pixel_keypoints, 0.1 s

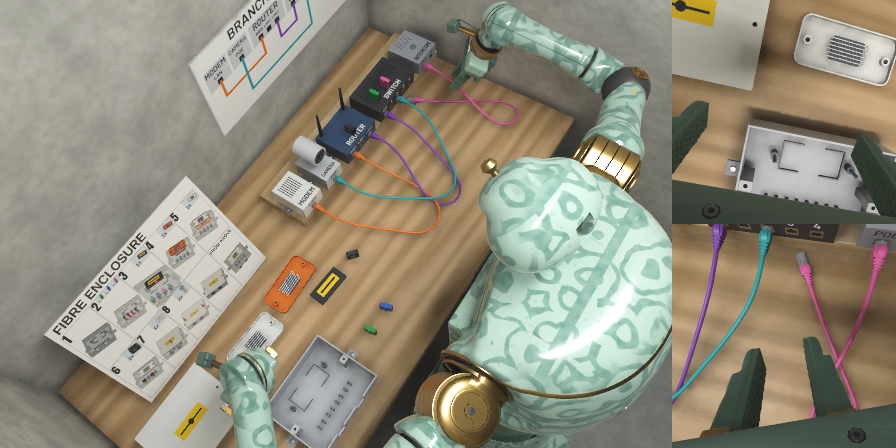R 295 -355 1430, -30 35 89, 23 -88 42, 30. L -168 312 1153, -11 30 95, 58 -76 30, 110. Base. Camera 1303, -11 -44 -89

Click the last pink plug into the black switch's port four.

R640239500613296501616272500 L413729500 B500500500
